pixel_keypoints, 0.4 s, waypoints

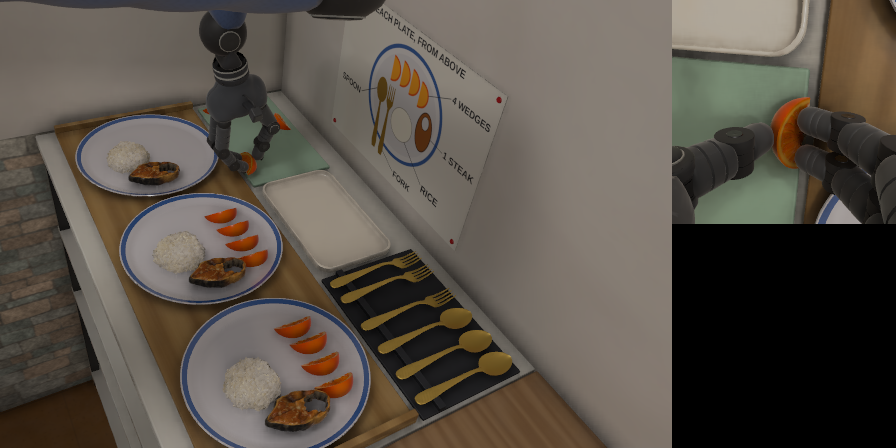R -169 -133 1224, 5 68 73, -86 40 -31, 16, tips 0 -19 176, 15 19 178, -15 19 178. Base. Camera 771, 12 -74 -66

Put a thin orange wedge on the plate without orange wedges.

R402309490416383489407389493t500503499i500496498m500496499 B500500500
